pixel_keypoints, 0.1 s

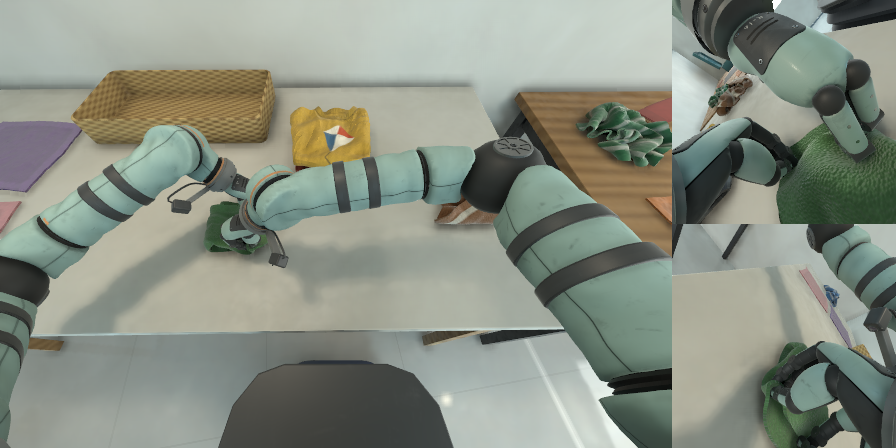R -177 41 500, 0 40 91, -100 -6 2, 0, tips 13 36 102, 20 46 104, 4 47 103. L -159 -18 540, 0 51 86, -100 -2 1, 0, tips 11 -43 101, 18 -42 104, 3 -44 104. Base. Head 0 45. Camera 467, 0 -51 -86

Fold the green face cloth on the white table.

R389491499418528499409528500t503519490i497487494m501495498 L410432498423486498432487498t505485491i498512494m500506497 B500500500 E501500
